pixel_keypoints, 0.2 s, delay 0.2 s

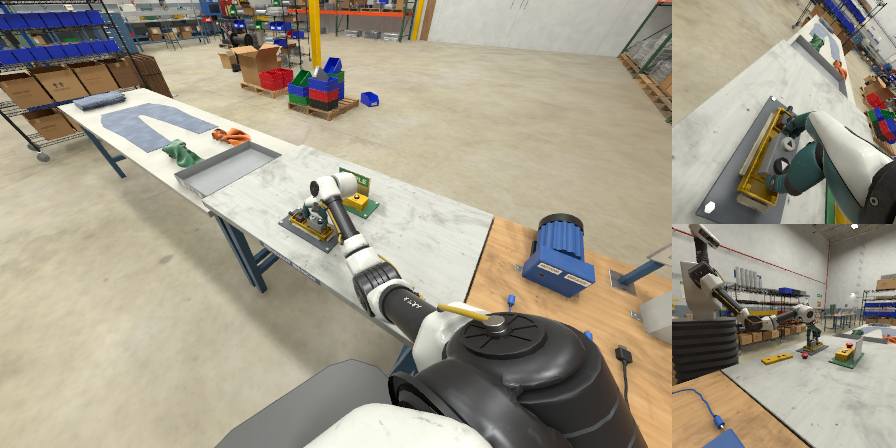R -74 -12 834, 0 71 71, -80 -43 42, 61, tips 15 7 125, 24 83 125, 6 84 125, -10 42 56, -22 42 51. Base. Head -30 45. Camera 648, 0 -70 -71

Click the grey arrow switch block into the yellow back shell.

R477459508487502511473491503t503544490i499477496m499479495r499500501l501499501 E501500
